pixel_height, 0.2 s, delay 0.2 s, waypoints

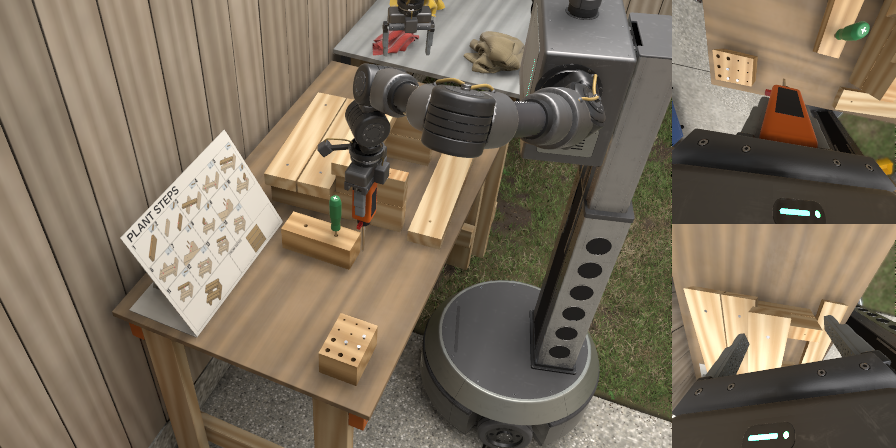R 194 1026 1734, 0 100 0, 100 0 5, 106. L 60 1008 1096, 0 100 0, 42 0 91, 42. Base. Camera 1338, 0 70 72, 100 0 0

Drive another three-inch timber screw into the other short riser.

R406049313501501500500 L366257294500499500484
